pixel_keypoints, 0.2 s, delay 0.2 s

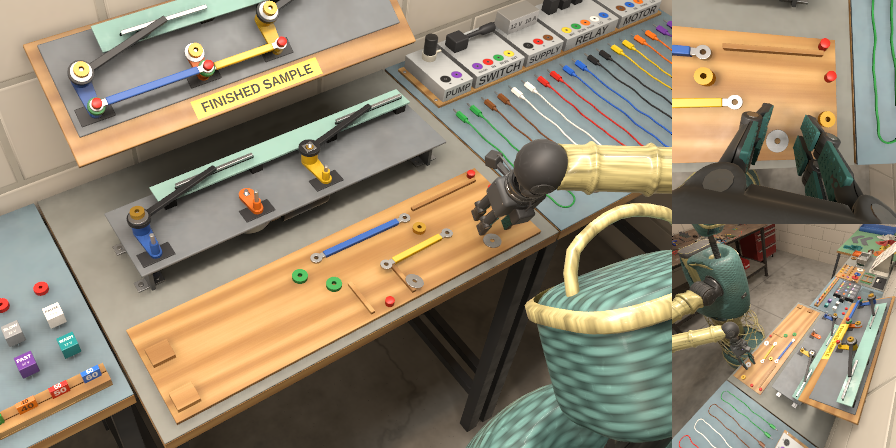R 295 -13 1442, -14 34 93, 95 -21 22, 39. Camera 1120, 3 -66 -75

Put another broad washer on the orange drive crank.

R678454502
